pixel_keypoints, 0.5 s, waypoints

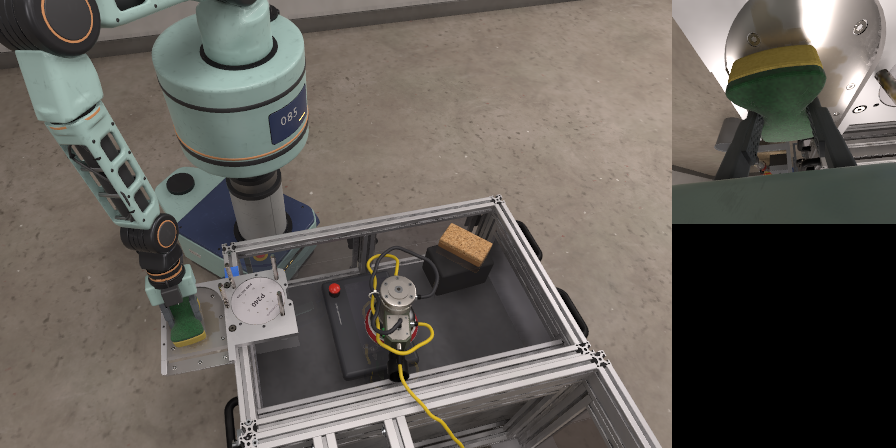R -310 207 984, 12 83 54, 94 -27 21, 41. Camera 939, 0 -62 -78

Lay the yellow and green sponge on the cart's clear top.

R346573509346645510374637504
